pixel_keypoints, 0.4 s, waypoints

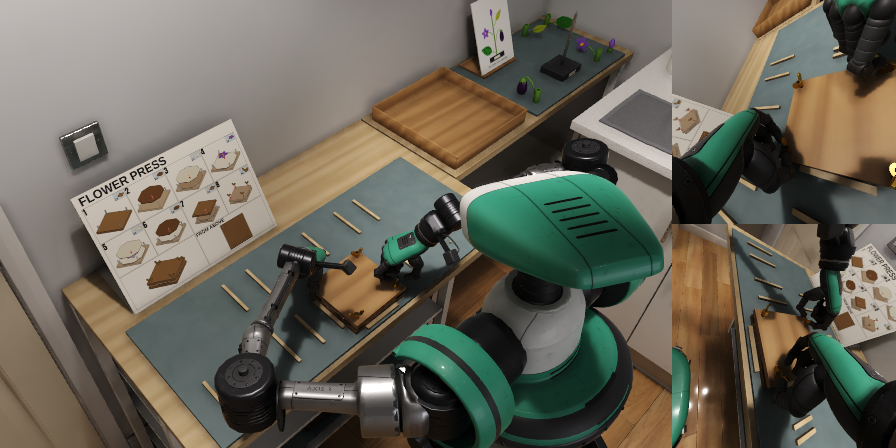R 141 130 1427, 1 70 71, -100 7 -5, 11, tips 18 29 106, 18 66 108, 7 43 74, -10 40 66, -21 39 60. L -45 139 1443, 0 71 70, -16 69 -70, 7, tips 18 -31 107, 18 -63 108, 6 -44 74, -10 -40 66, -22 -39 60. Base. Camera 1173, 0 -70 -71

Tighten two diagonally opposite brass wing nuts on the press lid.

R562530500562578504556588496t500503499i501497499m500501500r500500499l500500499 L478534501476590505483583497t499500499i500500500m500500500r500500500l500500500 B500500500
